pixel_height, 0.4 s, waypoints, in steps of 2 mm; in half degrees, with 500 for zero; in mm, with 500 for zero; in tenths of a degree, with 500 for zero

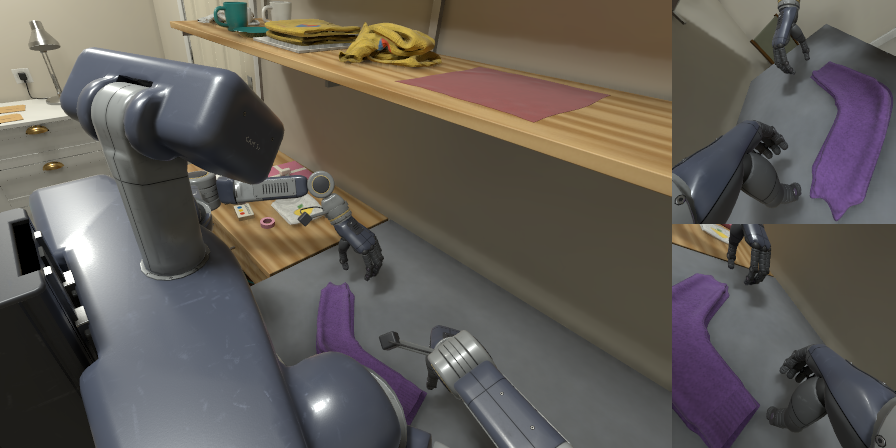R 211 621 419, 2 100 7, 33 -8 94, 52, tips 15 13 124, 21 80 126, 4 80 125, -13 81 122, -27 83 109. L 75 620 692, 7 100 -5, -81 8 58, 52, tips 15 -13 125, 21 -80 125, 4 -81 125, -13 -81 122, -28 -83 109. Base. Camera 1495, 2 57 82, 100 -4 0

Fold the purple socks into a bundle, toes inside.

R426373436500450500500t500500500i500499500m500501500r500499501l500499500 L348271436500550500500t500500500i500500500m500501500r500500499l500500500 B500500500
